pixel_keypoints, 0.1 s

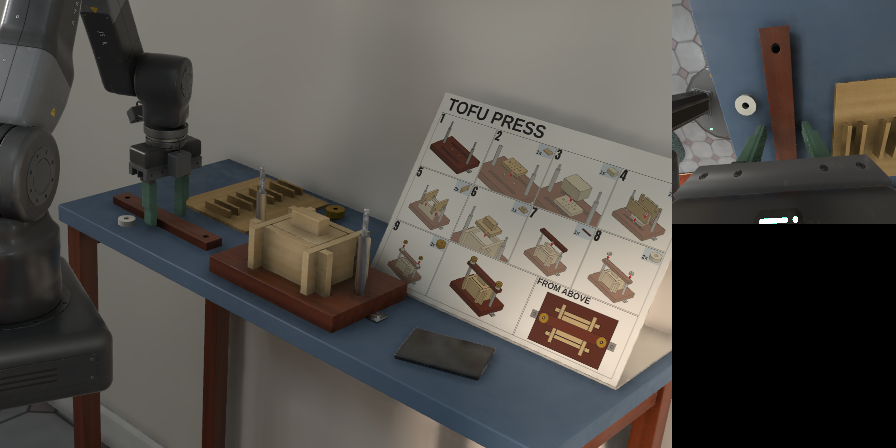R -277 -18 1745, -7 92 39, 69 -24 69, 50. Camera 698, 7 -92 -39

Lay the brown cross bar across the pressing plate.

R330382501313493501347479501
